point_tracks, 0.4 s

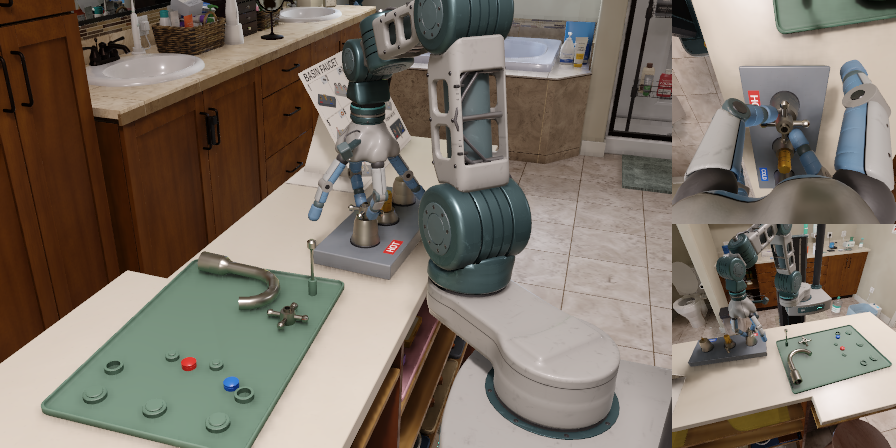R 55 -33 1198, 1 90 43, -35 -40 85, 29, tips 0 -24 157, 99 0 155, 0 24 157, -110 0 150. Base. Camera 589, -1 -90 -43
0: (366.4, 140.9, 1.146)
1: (370.9, 209.7, 1.177)
2: (360.5, 199.4, 1.219)
3: (0.000, -0.024, 0.157)
4: (0.099, 0.000, 0.155)
5: (0.000, 0.024, 0.157)
6: (-0.110, 0.000, 0.150)
base: (0.000, 0.000, 0.000)

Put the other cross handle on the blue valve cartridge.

0: (366.0, 136.6, 1.142)
1: (371.3, 206.5, 1.170)
2: (359.3, 194.9, 1.218)
3: (0.000, -0.028, 0.157)
4: (0.122, 0.000, 0.140)
5: (0.000, 0.027, 0.157)
6: (-0.121, 0.000, 0.141)
